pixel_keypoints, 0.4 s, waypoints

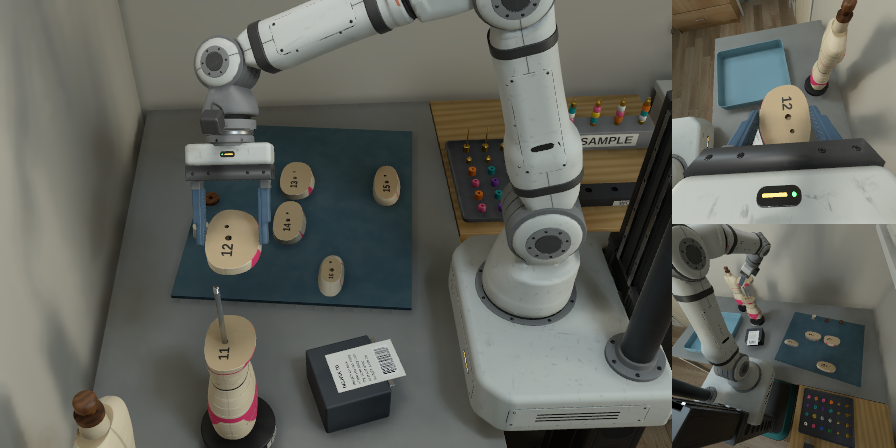R -137 15 1063, 2 100 5, -100 2 3, 71. Base. Camera 1153, 0 -72 -70

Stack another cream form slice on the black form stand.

R380429481414567482348568481
